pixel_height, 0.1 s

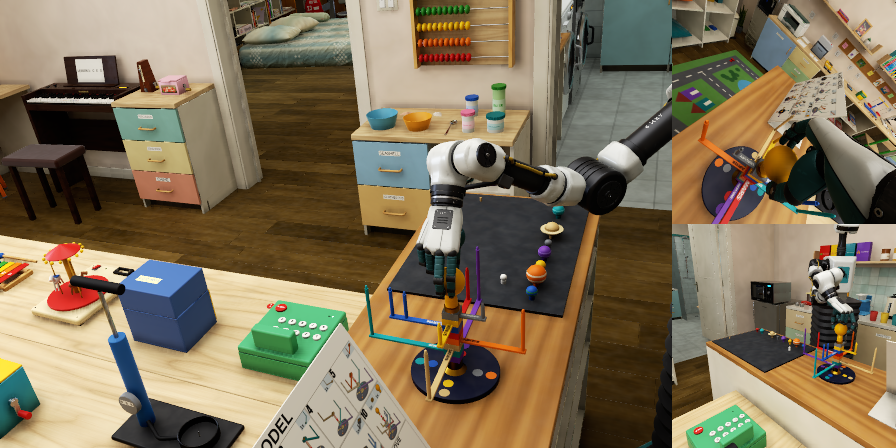R 131 665 988, -1 100 1, -36 0 -93, 58, tips 15 10 124, 24 84 125, 6 84 125, -10 40 65, -21 39 59. Base. Camera 894, -6 46 88, 99 13 0

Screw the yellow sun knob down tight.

R450278230499459500501t500500500i500500500m500500500r500500500l500500500 B500500500
